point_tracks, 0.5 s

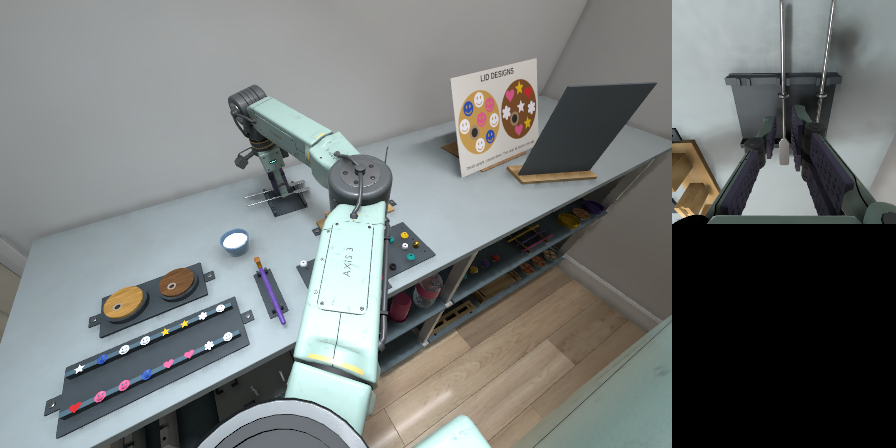R -155 -102 790, 15 65 75, -42 -64 64, 17. Base. Head -28 45. Camera 524, 0 -71 -71
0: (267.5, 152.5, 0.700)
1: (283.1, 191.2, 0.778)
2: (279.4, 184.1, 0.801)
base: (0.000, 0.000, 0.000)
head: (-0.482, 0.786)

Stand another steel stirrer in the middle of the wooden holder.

0: (268.4, 157.9, 0.712)
1: (283.5, 195.1, 0.791)
2: (280.1, 188.7, 0.812)
